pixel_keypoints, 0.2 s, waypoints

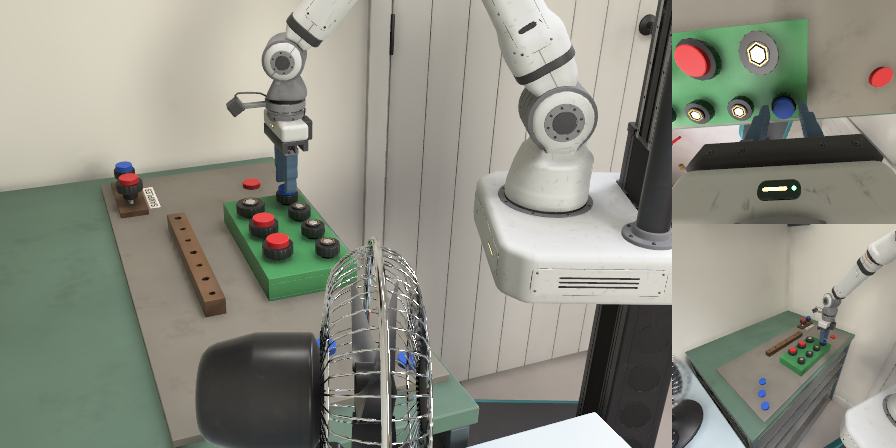R -89 -78 1410, -2 89 45, -36 -42 83, 41. Camera 658, 1 -89 -45

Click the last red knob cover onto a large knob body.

R443322509450427507439407510
